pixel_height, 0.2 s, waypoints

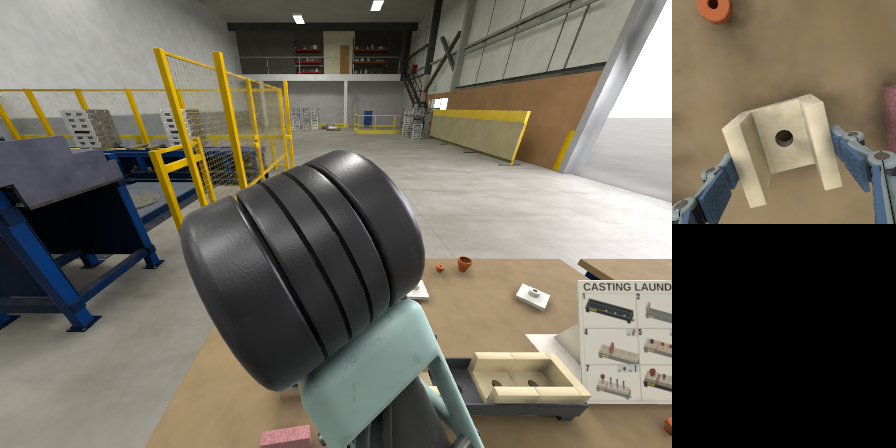R -103 585 350, -1 100 0, 17 0 -99, 95. Base. Camera 652, 0 46 89, 100 0 0

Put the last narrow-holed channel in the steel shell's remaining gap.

R295357085500499500487 B500500500
